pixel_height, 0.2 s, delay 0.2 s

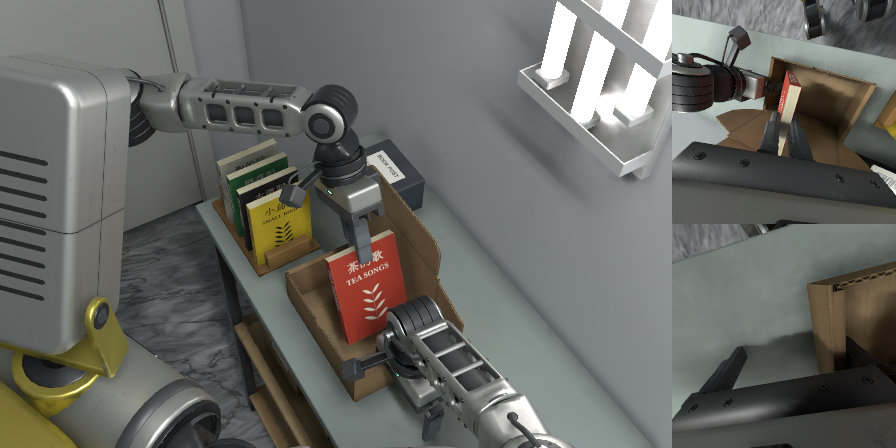R 89 1054 527, 0 100 0, -48 0 88, 110. L 21 864 658, 19 92 -33, -45 38 81, 12. Base. Camera 1073, -1 77 63, 100 1 0

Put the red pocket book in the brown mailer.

R406399019500500500500 L364282147496500498488
